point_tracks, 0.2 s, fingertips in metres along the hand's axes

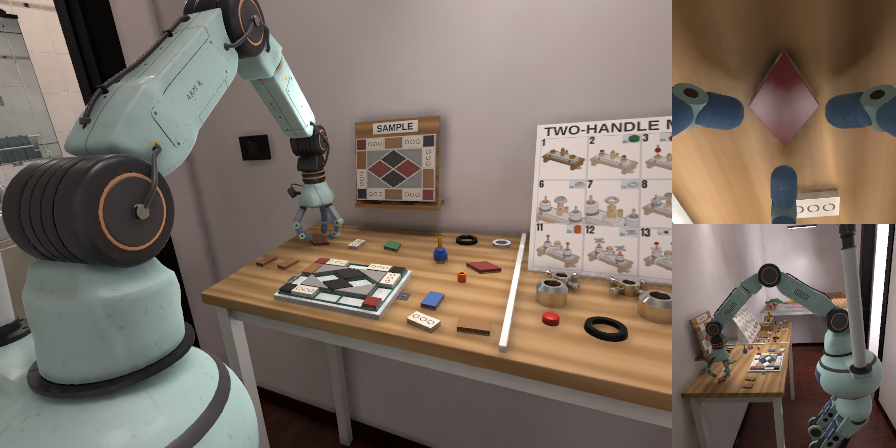R -38 32 986, 11 94 31, 93 -21 31, 53, tips 0 -34 135, 30 18 136, -30 17 136. Base. Camera 348, -11 -95 -30
0: (314.9, 191.6, 0.949)
1: (307.7, 238.1, 0.975)
2: (333.3, 232.0, 0.998)
3 thumb: (0.000, -0.034, 0.135)
4 index: (0.030, 0.018, 0.136)
5 middle: (-0.030, 0.017, 0.136)
base: (0.000, 0.000, 0.000)

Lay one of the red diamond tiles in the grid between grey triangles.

0: (314.9, 191.6, 0.949)
1: (307.6, 238.1, 0.975)
2: (333.4, 232.0, 0.998)
3 thumb: (0.000, -0.035, 0.135)
